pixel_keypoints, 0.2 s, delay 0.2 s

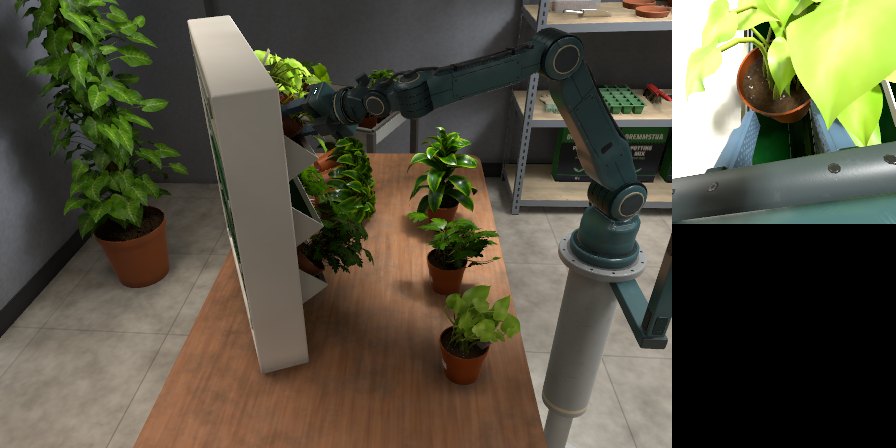R -80 -207 1086, -73 5 68, 62 49 62, 56. Camera 878, -5 -84 -53

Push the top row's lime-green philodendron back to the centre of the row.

R500321528445322526467352523
